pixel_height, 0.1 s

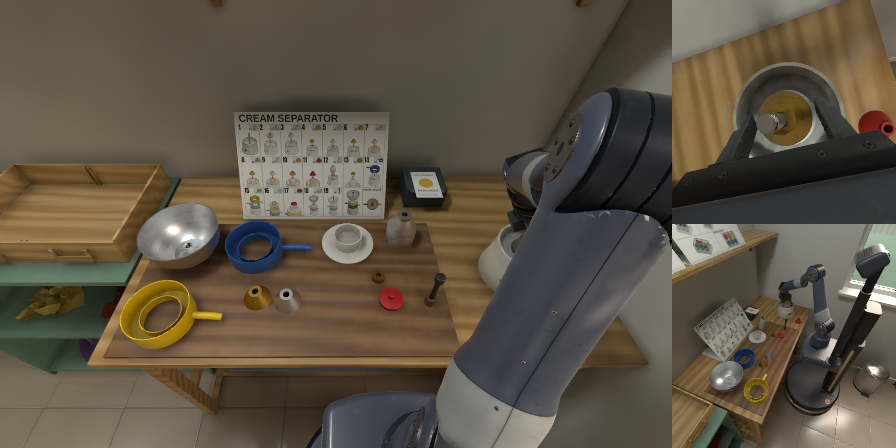R 452 539 435, 49 87 0, 0 0 -100, 74. Base. Head 0 48. Camera 680, 0 74 67, 100 0 0

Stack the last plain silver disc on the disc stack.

R537239144500500500505 E500500
